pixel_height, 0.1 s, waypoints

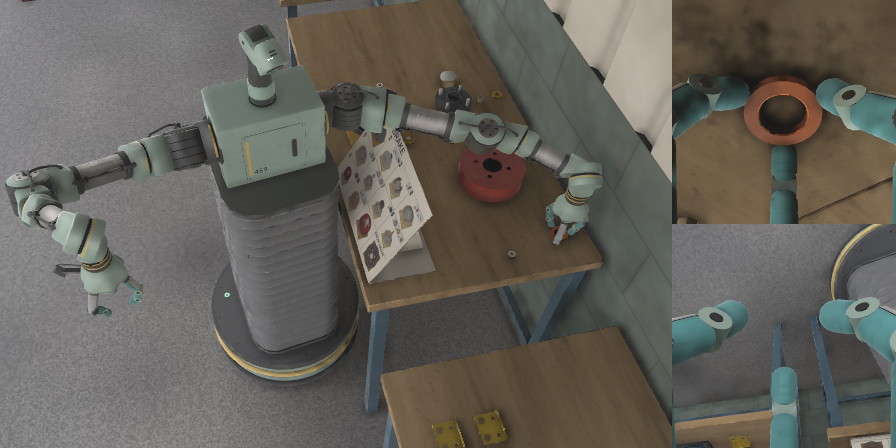R -483 1246 741, 0 100 0, 50 0 87, 50, tips 0 -33 147, 29 16 147, -29 17 147. L 640 1503 1119, 0 100 0, 100 0 4, 48, tips 0 31 146, 28 -16 146, -28 -16 146. Base. Camera 1518, 0 80 61, 100 0 0

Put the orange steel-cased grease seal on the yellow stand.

R117299272500501499501t500499500i500500500m501500500 L560231013500502500482t500497500i496502499m503502500 B500500500
